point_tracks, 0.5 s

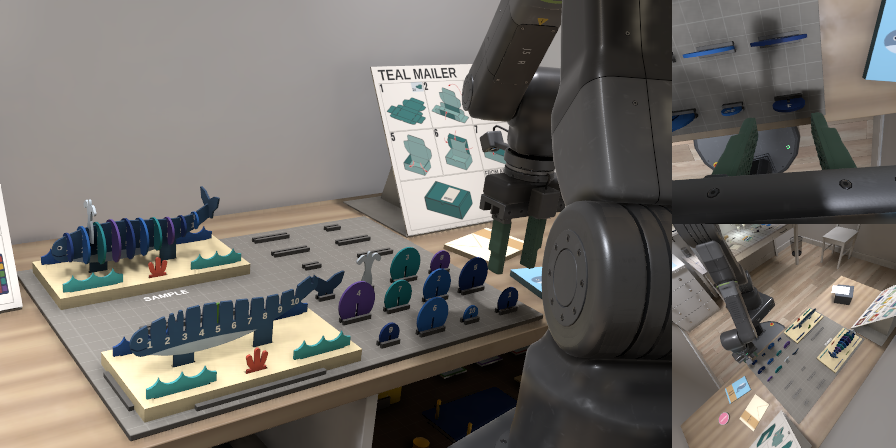R 239 50 1075, -9 93 35, 85 -11 51, 48. Base. Camera 487, 9 -93 -35
0: (527.3, 175.3, 1.034)
1: (492.8, 263.2, 1.058)
2: (530.0, 256.6, 1.093)
base: (0.000, 0.000, 0.000)

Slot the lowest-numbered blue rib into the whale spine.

0: (526.3, 193.2, 1.045)
1: (493.7, 280.6, 1.068)
2: (528.3, 272.1, 1.106)
